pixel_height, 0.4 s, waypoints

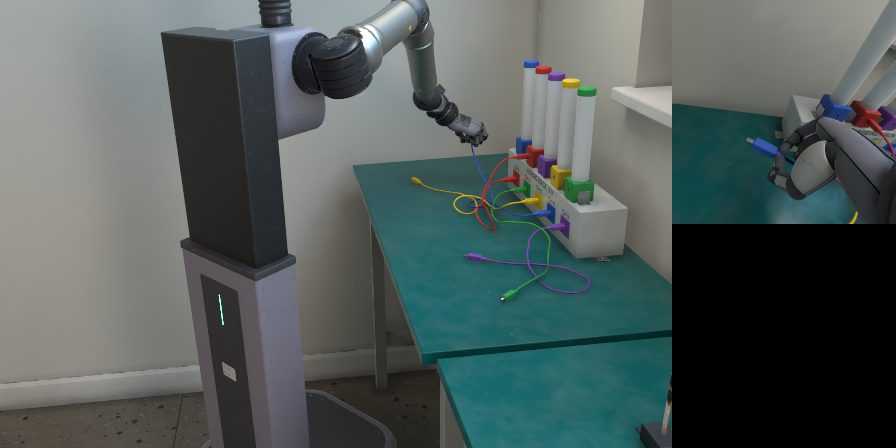R 338 545 1838, 22 86 46, 90 0 -43, 0, tips 14 30 90, 16 45 92, 5 37 55, -8 35 49. Base. Camera 653, -2 38 92, 100 5 0

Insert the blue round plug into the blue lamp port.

R479141132497567503501t501506497i501495497m500501498r500501499 B500500500
